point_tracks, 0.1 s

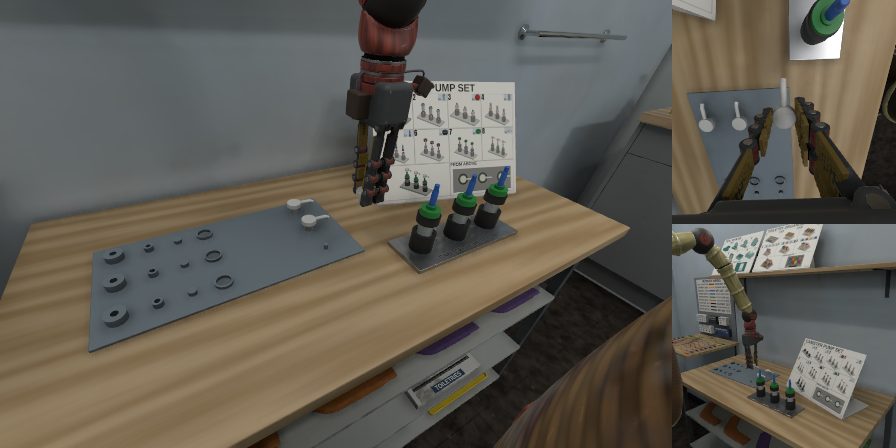R 53 -64 536, -6 81 58, 50 53 -68, 29. Base. Camera 397, 6 -82 -57
0: (374.6, 118.6, 0.466)
1: (357.5, 181.1, 0.553)
2: (373.3, 193.5, 0.519)
base: (0.000, 0.000, 0.000)

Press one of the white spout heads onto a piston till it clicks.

0: (408.4, 101.0, 0.456)
1: (387.8, 168.7, 0.540)
2: (402.4, 178.1, 0.512)
